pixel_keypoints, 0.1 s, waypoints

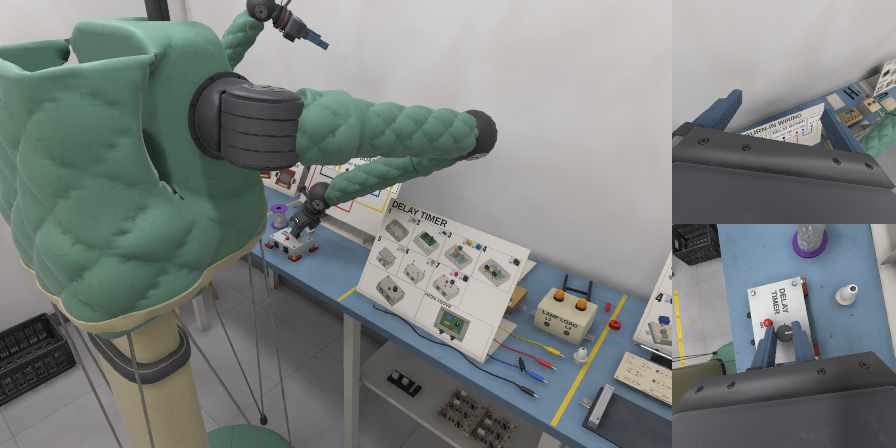R -133 22 1525, -43 52 73, 66 -37 65, 22. L -50 -586 1422, 83 31 46, 23 55 -80, 110. Base. Camera 840, -1 -87 -49

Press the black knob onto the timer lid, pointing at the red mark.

R474481502458511507463508497 L451197500 B500500500
